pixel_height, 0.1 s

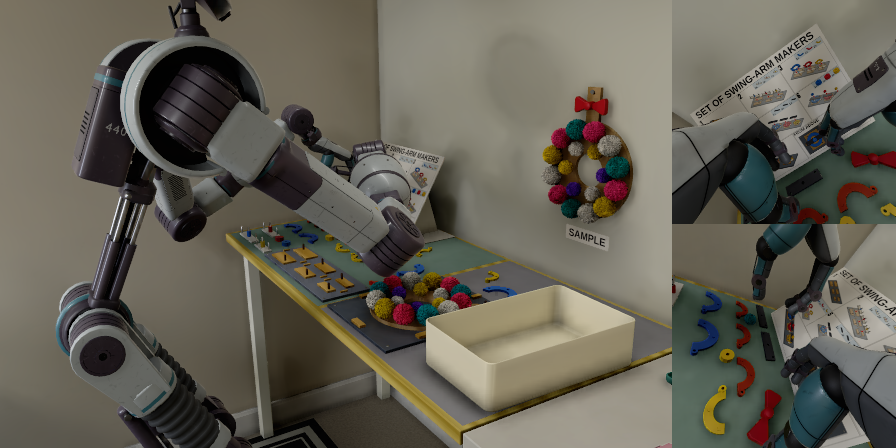R 71 548 1793, 0 100 -1, 13 1 99, 94, tips 21 1 153, 34 115 155, 9 115 155. L -14 467 1925, 0 100 0, -89 0 -45, 49, tips 21 -23 153, 33 -93 155, 9 -93 154. Base. Camera 620, -1 29 96, 100 5 0

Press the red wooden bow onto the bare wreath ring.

R368232041500500500499t500500500i500499500m500499500 L337187153500500500501t500500500i500500500m500500500 B500500500
